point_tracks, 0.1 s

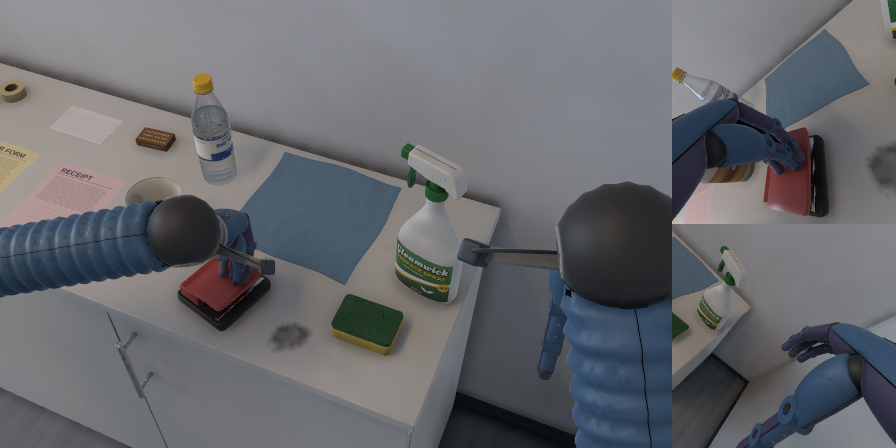R 221 85 699, 2 67 74, 41 -68 61, 116, tips 15 -27 139, 23 111 142, 6 111 142, -11 111 137. L -146 79 1070, 2 67 74, -15 74 -66, 0, tips 13 -40 143, 23 -43 141, 5 -46 142, -10 -46 138. Camera 917, -2 -67 -74
0: (591.8, 228.3, 0.610)
1: (545.2, 365.8, 0.657)
2: (575.0, 260.3, 0.740)
3: (0.015, -0.027, 0.139)
4: (0.023, 0.111, 0.142)
5: (0.006, 0.111, 0.142)
6: (-0.011, 0.111, 0.137)
10: (226.8, 221.9, 0.981)
11: (235.8, 280.8, 1.063)
12: (239.0, 270.3, 1.076)
13: (0.013, -0.040, 0.143)
14: (0.023, -0.043, 0.141)
15: (0.005, -0.046, 0.142)
16: (-0.010, -0.046, 0.138)

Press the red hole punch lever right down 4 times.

0: (591.3, 228.0, 0.609)
1: (544.9, 365.5, 0.657)
2: (574.8, 259.9, 0.740)
10: (224.2, 212.1, 0.966)
11: (233.5, 272.7, 1.048)
12: (236.8, 262.2, 1.061)
13: (0.015, -0.050, 0.142)
14: (0.021, -0.039, 0.139)
15: (0.005, -0.041, 0.140)
16: (-0.010, -0.045, 0.138)
